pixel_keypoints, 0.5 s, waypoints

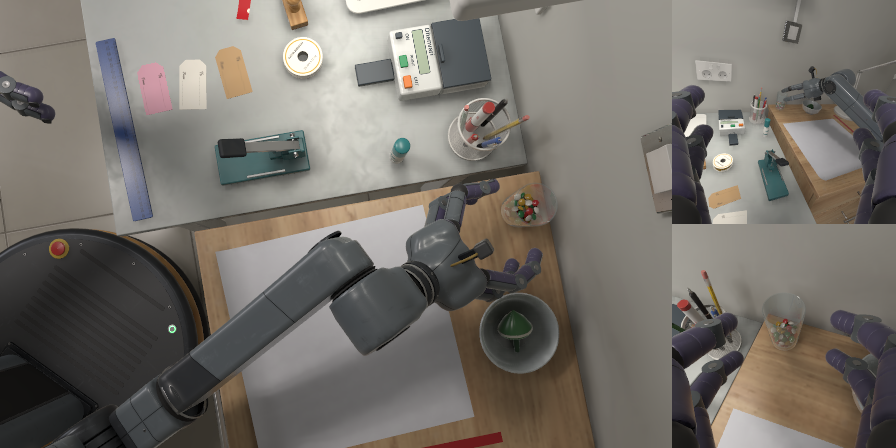R 228 5 940, 69 -37 62, 51 86 -6, 90, tips 22 -54 176, 22 55 176, -22 55 176, -22 -55 176. L -308 -212 748, 97 22 6, -20 95 -25, 151, tips 22 88 176, 22 -88 176, -22 -88 176, -22 88 176. Camera 1064, 1 -8 -100

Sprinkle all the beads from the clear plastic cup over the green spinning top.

R635529562664440556698524558t500505500i500492500m500492500r500508500 L128175500
